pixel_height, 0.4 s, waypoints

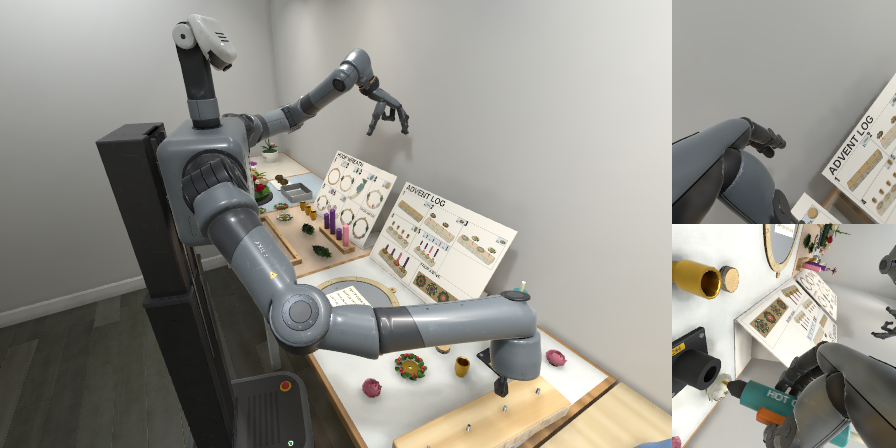R 386 536 554, 81 40 44, -47 0 88, 34, tips 17 20 124, 26 71 125, 6 70 124, -13 40 61. L 163 239 1090, 0 100 0, -98 0 -21, 96, tips 17 13 122, 29 -106 123, 6 -107 125, -13 -40 67. Base. Camera 680, -1 47 88, 100 1 0

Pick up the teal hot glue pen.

R513314153501500499485t500505499i500497500m500497499r500500499 L387130441t500500500r500500500 B500500500
